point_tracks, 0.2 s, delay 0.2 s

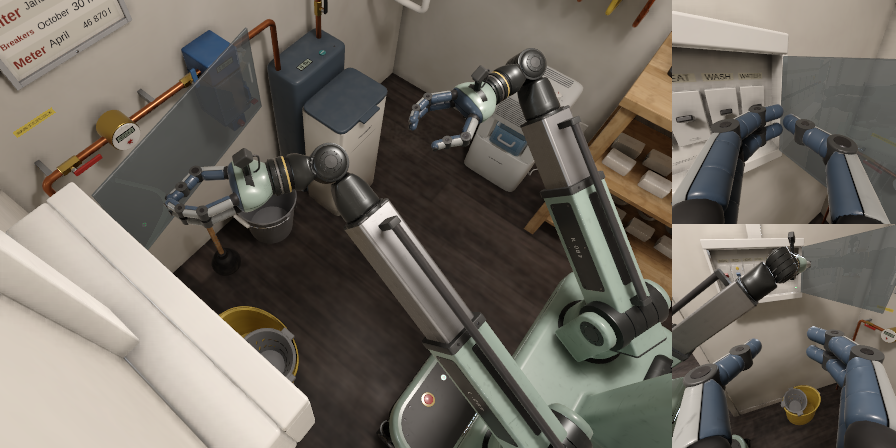R 173 -174 857, -82 55 -15, -56 -73 39, 50, tips 0 -34 145, 12 33 147, -12 33 147. L -246 -34 697, -95 26 -15, -30 -84 45, 0, tips 0 8 144, 12 -9 145, -12 -9 145. Camera 1951, 1 -48 -88
0: (475.2, 99.0, 0.875)
1: (438.0, 143.3, 0.843)
2: (414.5, 119.3, 0.870)
3: (0.000, -0.034, 0.145)
4: (0.012, 0.033, 0.147)
5: (-0.012, 0.033, 0.147)
10: (251.7, 181.7, 0.715)
11: (174.4, 195.4, 0.702)
12: (176.1, 206.0, 0.693)
13: (0.000, 0.008, 0.144)
14: (0.012, -0.009, 0.145)
15: (-0.012, -0.009, 0.145)

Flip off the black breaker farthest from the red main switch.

0: (475.1, 99.0, 0.875)
1: (437.9, 143.3, 0.843)
2: (414.4, 119.3, 0.870)
4: (0.012, 0.033, 0.146)
5: (-0.012, 0.034, 0.146)
10: (204.6, 201.9, 0.678)
11: (122.1, 221.1, 0.661)
12: (124.9, 235.0, 0.651)
13: (0.000, 0.011, 0.145)
14: (0.012, -0.010, 0.147)
15: (-0.012, -0.010, 0.147)
